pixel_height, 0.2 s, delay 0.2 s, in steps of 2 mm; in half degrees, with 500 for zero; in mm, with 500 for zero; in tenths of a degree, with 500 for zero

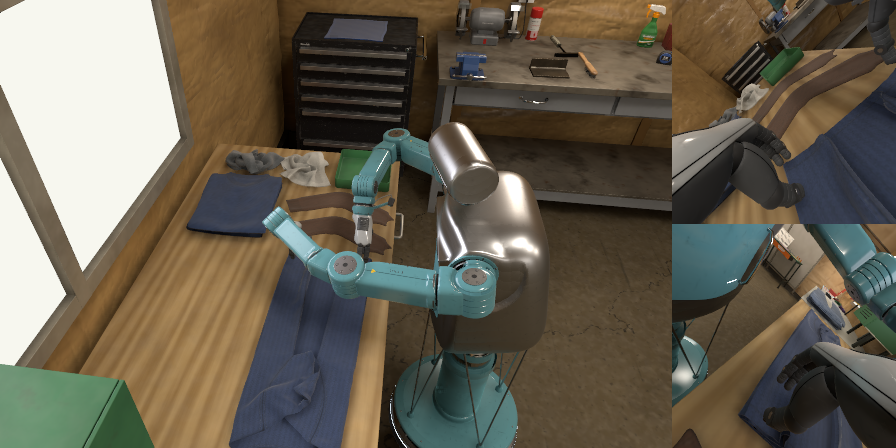R 95 1107 1172, 0 100 0, -14 0 -99, 38, tips 15 21 124, 21 74 125, 4 73 125. L -124 1106 1202, 1 100 0, -14 0 -99, 38, tips 15 -21 124, 21 -73 125, 4 -74 126. Base. Camera 1979, 0 64 77, 100 -1 0

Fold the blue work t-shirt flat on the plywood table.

R363256436500500500501t500500500i500499500m500500500 L293248435500500501501t500501500i500500500m500500500
